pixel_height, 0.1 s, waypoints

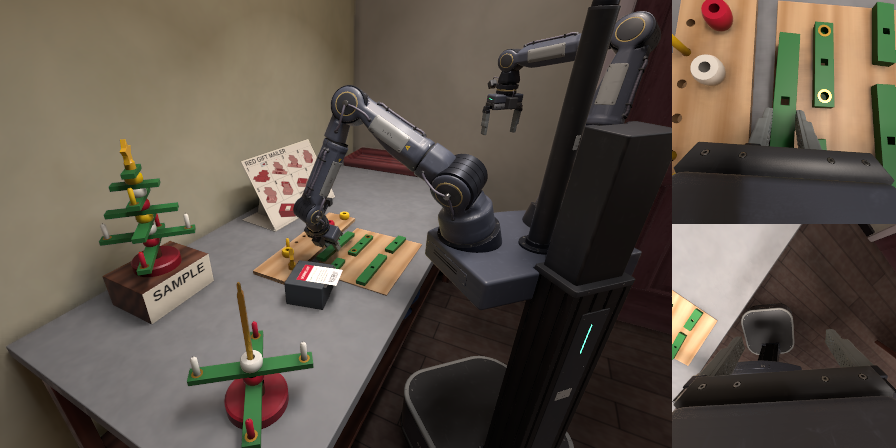R 570 280 1267, 0 100 0, 96 0 28, 110. L -18 616 1046, 30 82 49, 85 0 -53, 29. Base. Camera 656, -1 45 89, 100 1 0

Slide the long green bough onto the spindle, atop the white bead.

R498129376500500500500 L329237097500526500471 B500500500
